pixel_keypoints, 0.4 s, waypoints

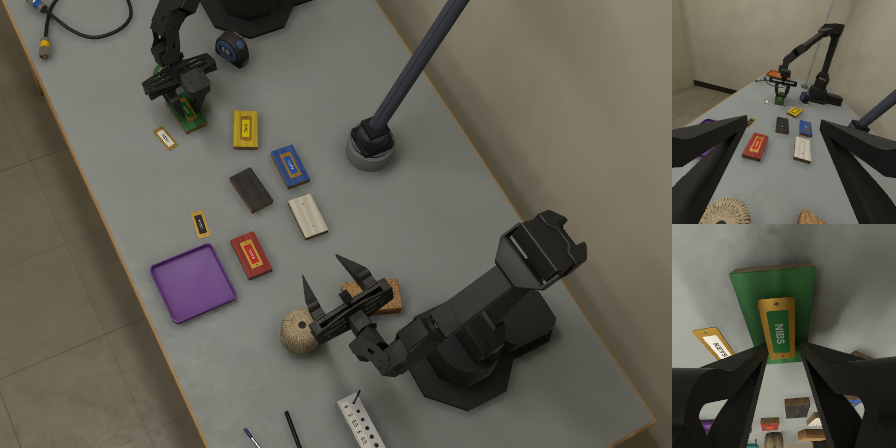R -303 -234 1872, 13 70 71, 83 -47 31, 28. L -21 81 1537, -53 -70 49, 84 -51 18, 66. Camera 1603, 11 -46 -88

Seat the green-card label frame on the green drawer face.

R338251489340333486364318489 L524648500
